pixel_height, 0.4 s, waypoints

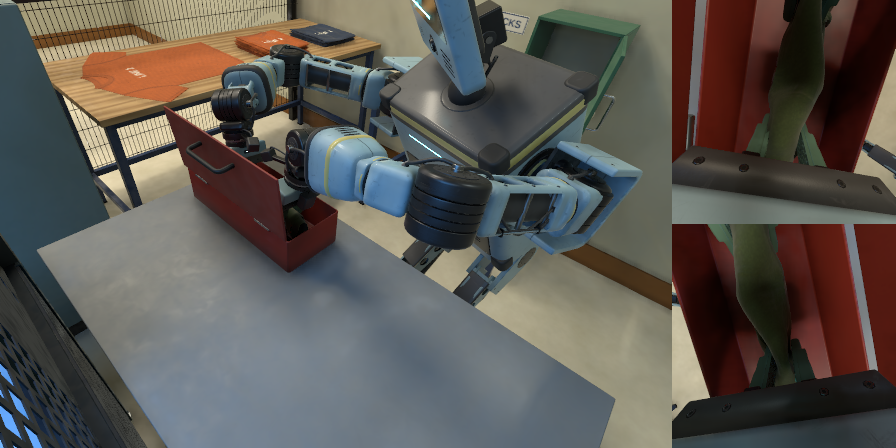R -174 555 735, 15 95 -28, -69 -11 -72, 21. L -74 556 647, -23 97 11, 69 8 72, 32. Base. Camera 610, 4 66 75, 100 -7 0

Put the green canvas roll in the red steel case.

R256198028518498483490 L291224029519499484491 B500500500
